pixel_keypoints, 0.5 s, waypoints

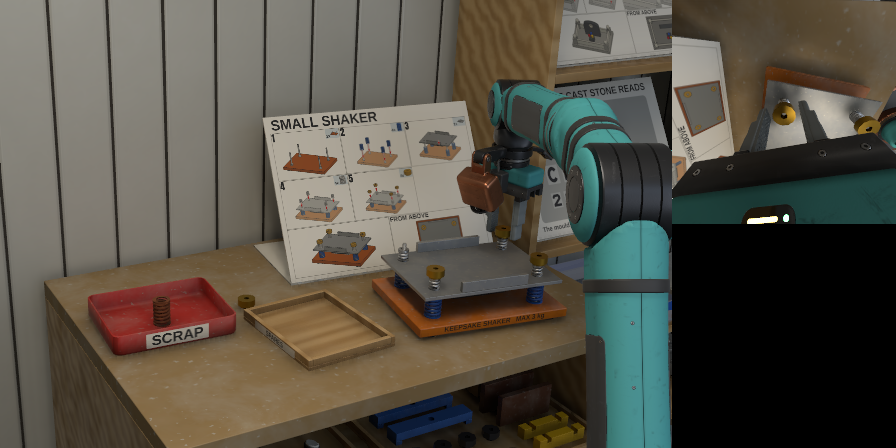R 295 8 1814, -4 93 37, 70 28 -65, 41. Camera 762, 3 -93 -36

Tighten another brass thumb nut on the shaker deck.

R672408500660504491672507509
